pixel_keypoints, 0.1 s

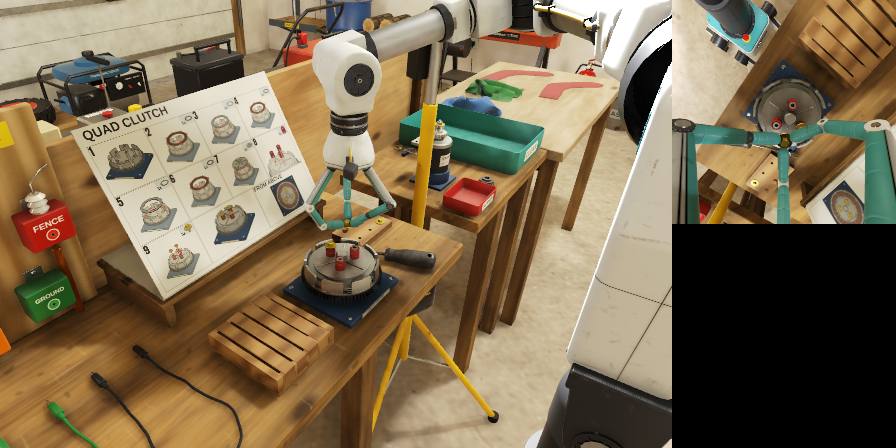R 21 19 870, 0 84 55, -87 -27 41, 15, tips 0 -12 166, 14 7 167, -13 7 167. Base. Camera 591, 0 -84 -54

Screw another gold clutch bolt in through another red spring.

R506447478511535487500534472t500506497i491495495m509496495 B500500500
